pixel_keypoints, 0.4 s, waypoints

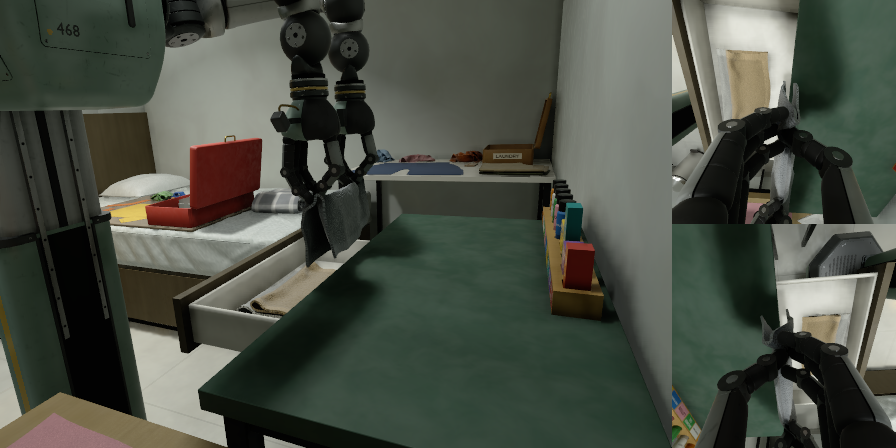R -33 -52 696, 5 97 25, -91 -5 40, 0, tips 0 -5 142, 23 2 144, 0 14 148, -23 2 144. L 33 -92 842, 4 97 24, 92 6 -39, 2, tips 0 6 143, 23 -4 144, 0 -13 148, -23 -5 145. Base. Camera 1121, -5 -97 -25

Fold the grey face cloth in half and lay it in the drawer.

R475342559484448559476448555t500510495i500500500m500488496r500499499 L513338548518427549511427546t500491496i500501500m500512496r500502499 B500500500
